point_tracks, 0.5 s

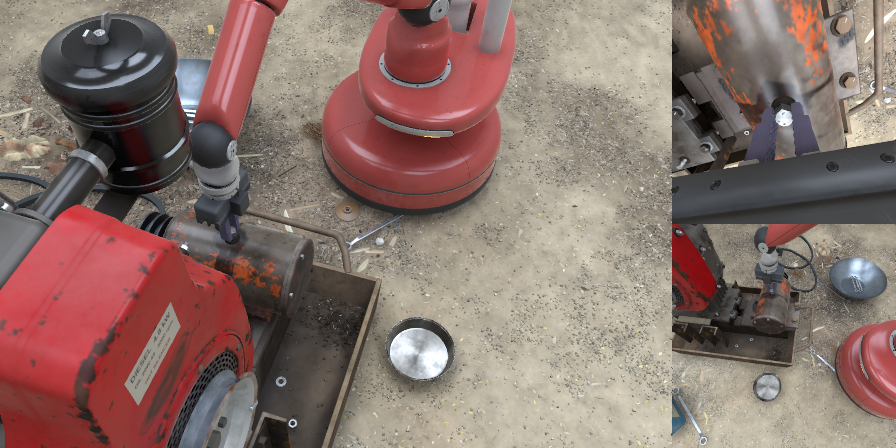R -200 10 1164, 0 61 79, 40 -72 56, 18. Camera 1249, 0 -62 -79
0: (219.8, 186.3, 1.069)
1: (223.9, 235.7, 1.153)
2: (233.9, 221.1, 1.175)

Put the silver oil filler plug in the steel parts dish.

0: (219.4, 186.3, 1.068)
1: (220.1, 237.6, 1.149)
2: (237.2, 219.2, 1.176)
